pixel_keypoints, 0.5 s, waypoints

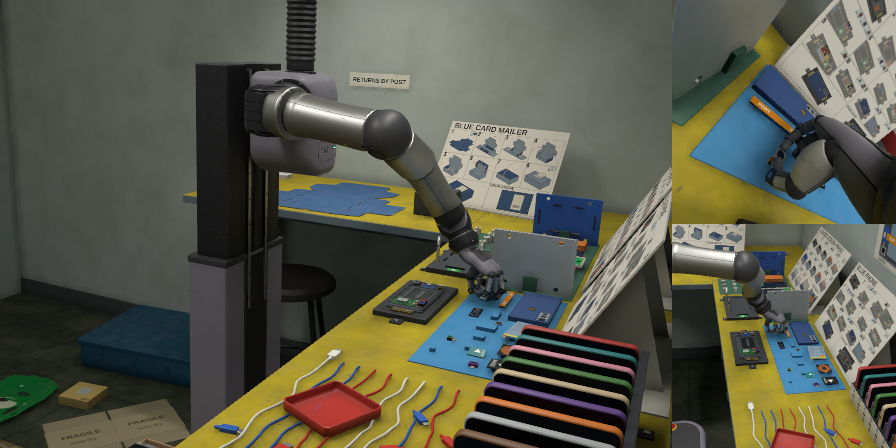R 311 159 1519, -4 97 24, 76 18 -63, 5, tips 15 26 90, 16 50 92, 6 37 57, -8 34 51. Base. Camera 515, 4 -97 -24

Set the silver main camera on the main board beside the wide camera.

R652518497642599495651602498t501503499i500497499m500500498r500501498
